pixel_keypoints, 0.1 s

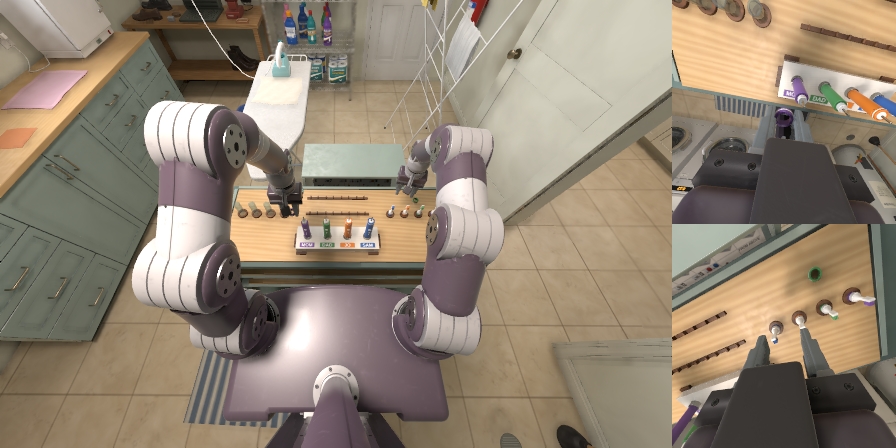R 272 -127 885, 2 42 91, 97 21 -12, 46. L -147 -42 740, -1 50 87, 100 0 1, 25. Base. Head 0 60. Camera 858, 0 -50 -87

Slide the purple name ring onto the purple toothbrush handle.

R584421538567445536584451534 L459446513470481511459481511 B500500500
